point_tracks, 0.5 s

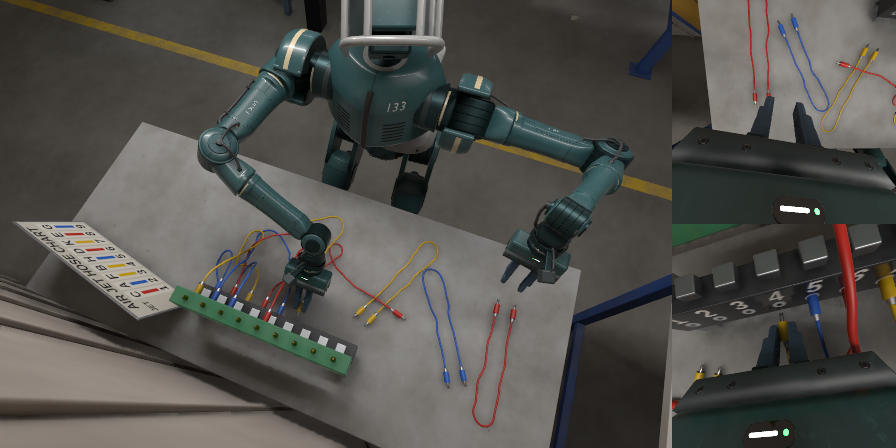R -90 210 1085, -21 84 50, -92 -34 17, 13. L 387 125 911, -15 65 74, -84 -48 25, 28. Base. Camera 1935, -3 -40 -91
0: (308.5, 267.9, 1.025)
1: (305.8, 306.7, 1.082)
2: (294.3, 302.0, 1.087)
10: (541.5, 246.8, 0.822)
11: (502.7, 274.9, 0.917)
12: (523.7, 286.2, 0.905)
base: (0.000, 0.000, 0.000)

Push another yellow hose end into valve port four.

0: (307.1, 271.7, 1.022)
1: (302.3, 309.4, 1.081)
2: (295.3, 306.5, 1.084)
10: (541.6, 246.8, 0.821)
11: (502.8, 275.0, 0.917)
12: (523.8, 286.3, 0.905)
